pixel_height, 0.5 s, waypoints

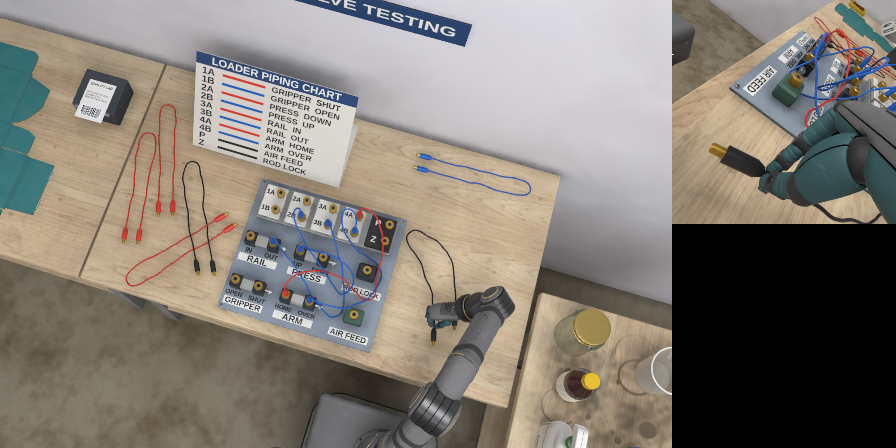R 273 1877 309, -6 98 -20, -96 0 29, 0, tips 13 32 105, 14 45 106, 5 37 56. Base. Camera 1957, 2 96 29, 100 -2 0

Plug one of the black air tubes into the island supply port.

R422319052500538500500t500507498i501493498m500500500
